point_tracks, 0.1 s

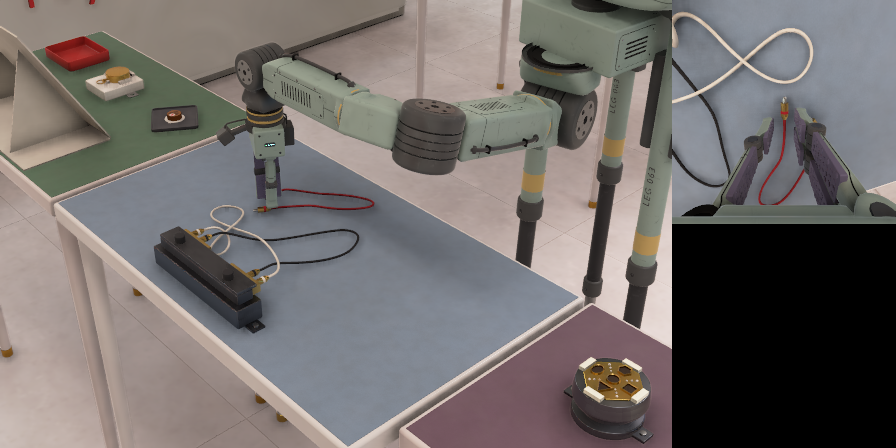R -119 -56 1746, 2 84 54, -21 -53 82, 26. Base. Camera 938, -2 -84 -54
0: (265.3, 132.8, 1.681)
1: (271.1, 198.6, 1.728)
2: (267.2, 185.8, 1.765)
base: (0.000, 0.000, 0.000)

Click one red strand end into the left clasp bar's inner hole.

0: (265.6, 139.4, 1.688)
1: (271.1, 204.8, 1.734)
2: (267.2, 191.8, 1.773)
